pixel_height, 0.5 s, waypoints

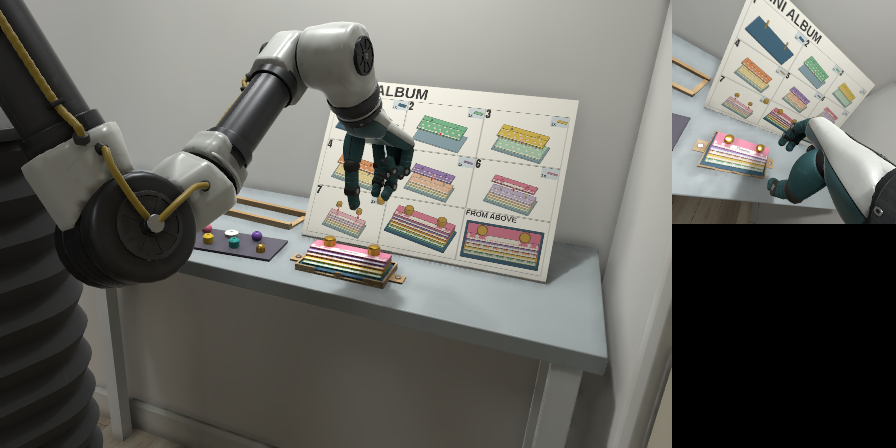R 57 249 766, 0 100 0, 62 0 79, 50, tips 15 14 124, 24 79 126, 6 79 125, -10 41 66, -21 39 60. Base. Camera 390, 2 36 93, 100 -4 0

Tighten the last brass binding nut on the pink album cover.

done
